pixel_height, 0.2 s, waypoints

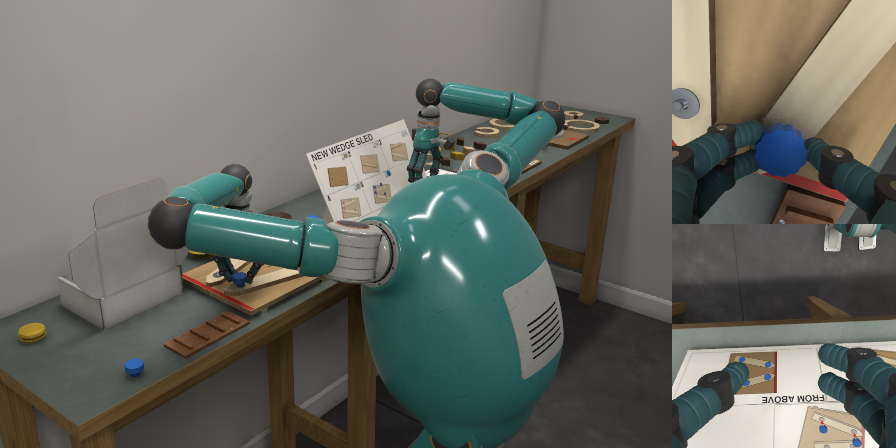R 237 696 1901, 0 100 0, -65 0 -76, 49, tips 0 -34 146, 12 32 147, -12 32 147. L -223 805 1558, 0 100 0, 92 0 -40, 27, tips 0 22 145, 12 -21 146, -12 -23 146. Base. Camera 865, 0 40 92, 100 0 0

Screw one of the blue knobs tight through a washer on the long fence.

R424179168500500500501t500500500i500500500m500500500 L239277052500528499485t500477490i500518494m500518494 B500500500
